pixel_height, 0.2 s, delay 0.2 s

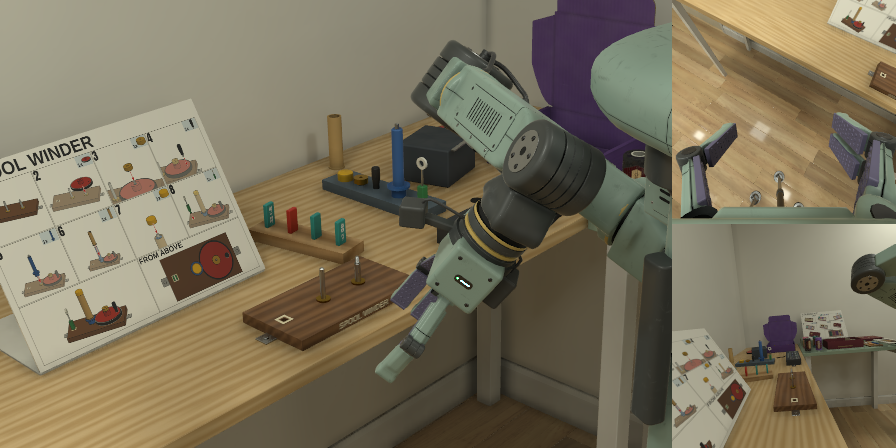R 35 561 982, -58 79 20, 25 -5 97, 110. Base. Camera 796, -2 40 92, 100 5 0

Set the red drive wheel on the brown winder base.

R359328218498507500444
